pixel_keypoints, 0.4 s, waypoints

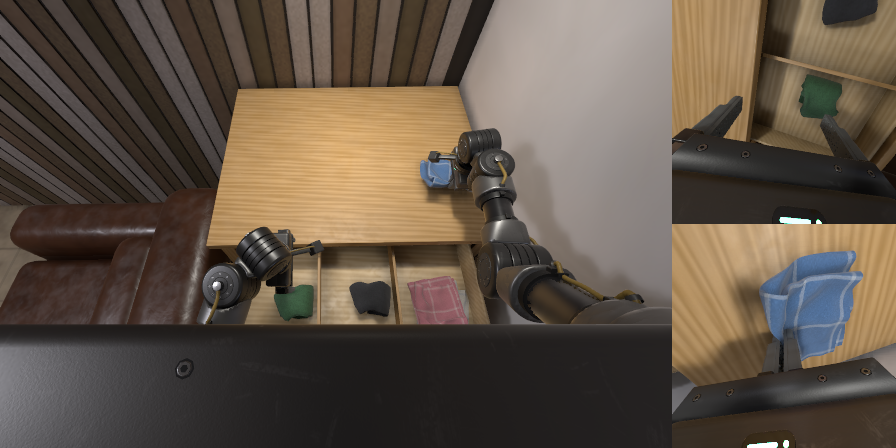R 348 -120 880, 9 29 95, 0 -96 29, 3. L -113 98 725, 7 22 97, 2 98 -22, 110. Base. Head 0 62. Camera 1577, 0 -47 -88

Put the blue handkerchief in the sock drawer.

R616485408605508422604501419 L441550500 B500500500
